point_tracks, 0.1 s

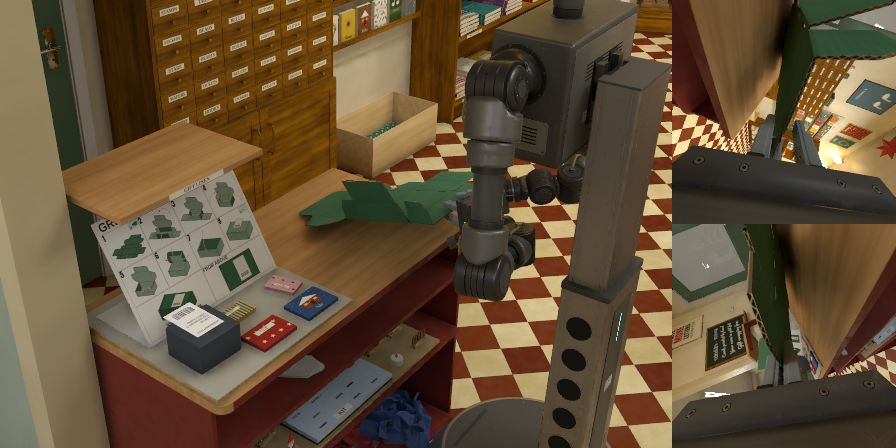R 328 -70 2307, -98 13 12, 17 92 37, 3. L 290 -34 2235, -44 -27 86, -17 -91 -37, 26. Base. Camera 1213, 0 -87 -50
0: (505.7, 190.2, 2.293)
1: (459.3, 192.5, 2.303)
2: (460.3, 200.5, 2.311)
10: (475.8, 222.2, 2.132)
11: (447.7, 201.3, 2.227)
12: (449.9, 217.9, 2.244)
base: (0.000, 0.000, 0.000)

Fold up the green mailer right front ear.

0: (505.9, 190.2, 2.292)
1: (459.5, 192.8, 2.303)
2: (460.3, 199.9, 2.310)
10: (472.1, 220.1, 2.148)
11: (444.3, 199.5, 2.242)
12: (446.5, 216.0, 2.259)
